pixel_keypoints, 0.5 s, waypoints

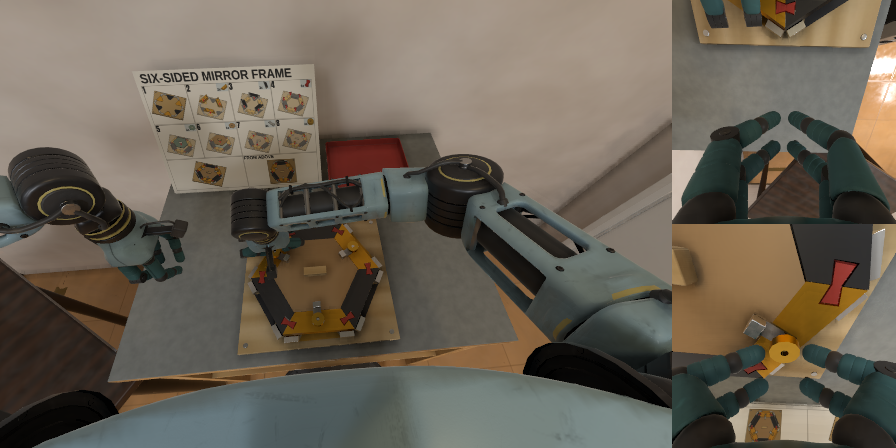R -145 48 617, -7 28 96, -97 19 -13, 31, tips 18 -24 109, 19 24 109, -19 23 108, -19 -23 109. L -313 74 481, 0 53 85, 10 85 -52, 7, tips 19 12 131, 19 -11 131, -19 -12 131, -19 11 131. Base. Head -5 58. Camera 588, 0 -53 -85

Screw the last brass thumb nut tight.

R429506487442522490426538478t500502499i500497499m500498499r500503499 L286509500330570497333546503i500500500m500500500r500500500 B500500500
